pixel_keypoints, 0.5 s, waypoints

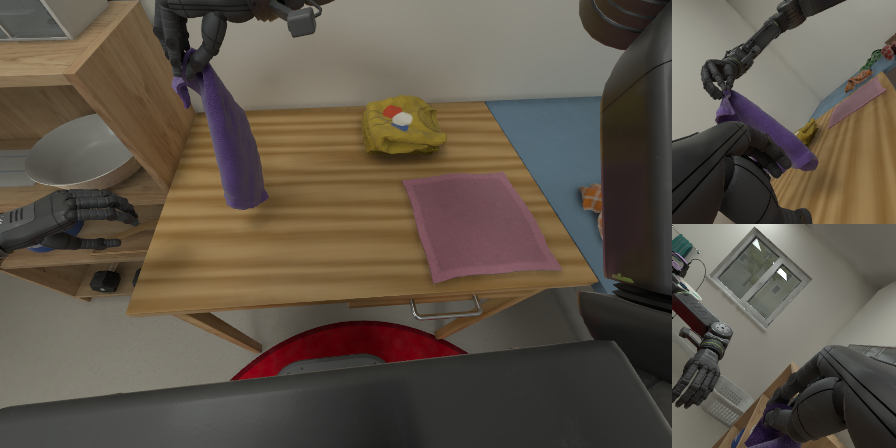R -192 -196 324, -55 55 63, -80 -15 -58, 0, tips 14 33 105, 19 43 106, 2 40 105, -11 38 102, -24 39 92. L -330 11 400, 48 19 86, -70 68 24, 40, tips 13 -13 104, 18 -66 105, 4 -66 105, -10 -66 102, -23 -68 92. Base. Head -6 57. Camera 1265, 0 -54 -84

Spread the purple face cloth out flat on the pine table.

R374152597360304575343294578t502525488i497485493m502493496r500500500l500500500 L156484496271530498291488496t500500500i500500500m500500500r500500500l500500500 B500500500 E500499
